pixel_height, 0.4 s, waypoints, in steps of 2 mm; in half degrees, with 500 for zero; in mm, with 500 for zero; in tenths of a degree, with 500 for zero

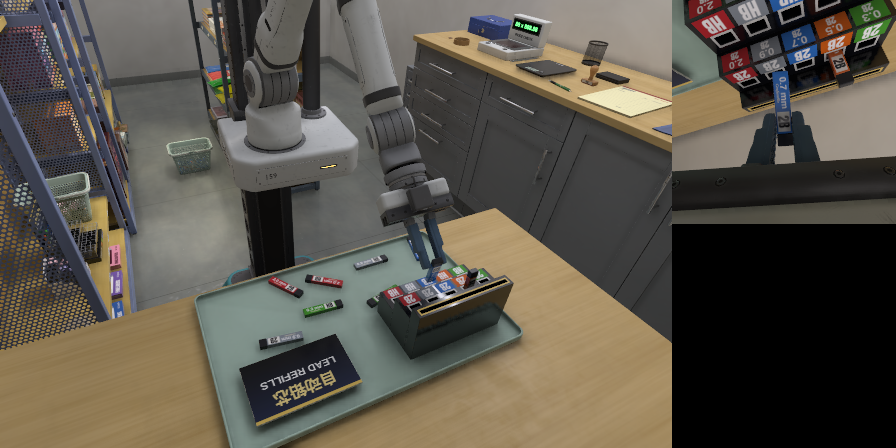R 165 440 485, 30 66 -69, 95 -16 26, 15. Base. Camera 1460, 1 61 79, 100 -2 0

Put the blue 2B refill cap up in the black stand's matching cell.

R456263506484481514497 B500500500
